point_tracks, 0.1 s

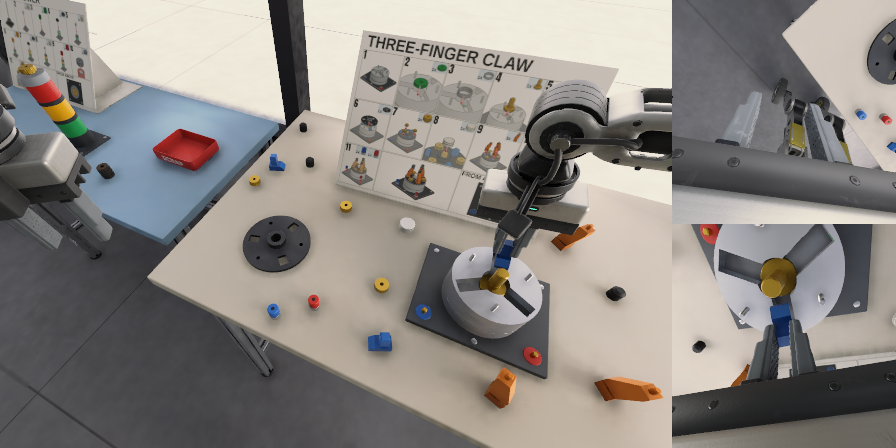R 258 33 461, 14 66 74, -90 -23 37, 13. L -313 11 368, 0 62 79, 98 -17 14, 47. Base. Head 0 52. Camera 488, 0 -62 -78
0: (533.8, 185.7, 0.372)
1: (518.7, 247.9, 0.455)
2: (494.5, 242.3, 0.467)
10: (-15.1, 152.3, 0.273)
11: (104.5, 227.5, 0.372)
12: (43.6, 237.1, 0.363)
base: (0.000, 0.000, 0.000)
head: (-0.001, 0.902)

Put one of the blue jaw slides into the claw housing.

0: (531.6, 188.1, 0.376)
1: (512.1, 248.1, 0.462)
2: (497.5, 244.7, 0.469)
10: (-15.4, 152.4, 0.273)
11: (104.3, 227.6, 0.372)
12: (43.4, 237.2, 0.363)
